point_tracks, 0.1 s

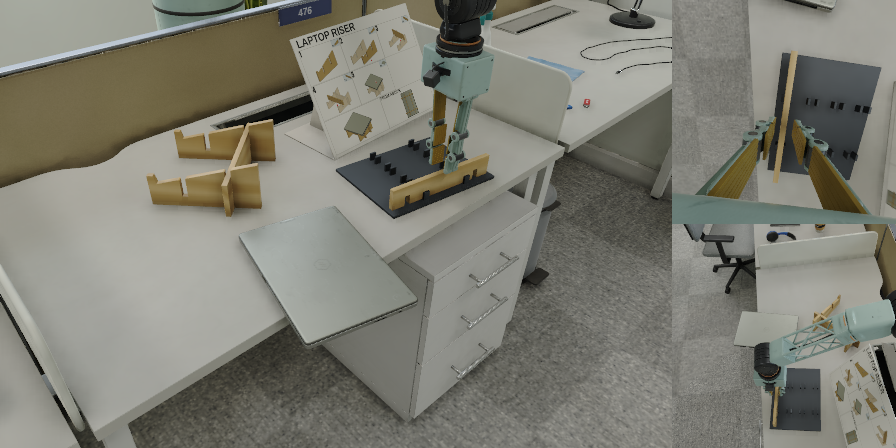R 236 -145 1222, 0 79 61, -54 -51 67, 34. Camera 718, 0 -79 -61
0: (450.1, 105.9, 1.148)
1: (451.8, 162.0, 1.203)
2: (435.0, 151.3, 1.240)

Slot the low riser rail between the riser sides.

0: (447.9, 118.1, 1.164)
1: (449.8, 172.9, 1.219)
2: (433.2, 162.0, 1.255)
